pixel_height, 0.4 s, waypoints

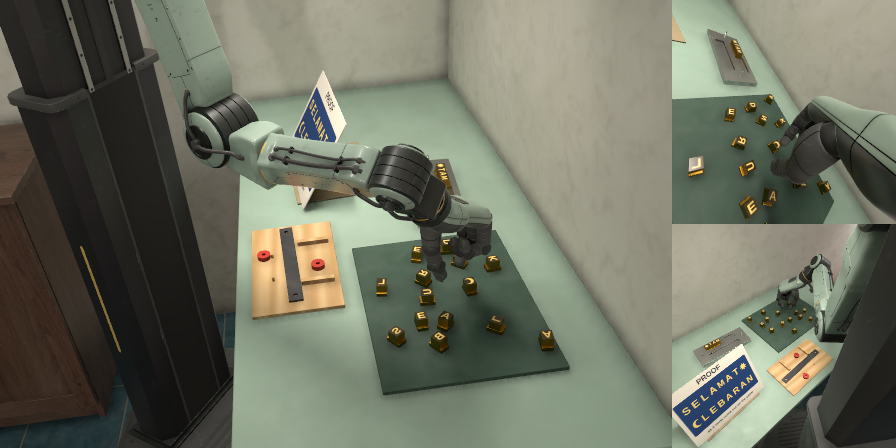R 132 668 842, 2 100 1, 76 -2 65, 14, tips 19 33 149, 20 80 150, 8 52 90, -13 49 79. Base. Camera 757, -5 56 83, 100 8 0

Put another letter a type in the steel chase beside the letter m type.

R451293078499486501501t500500500i500500500m500500500r500500499 B500500500
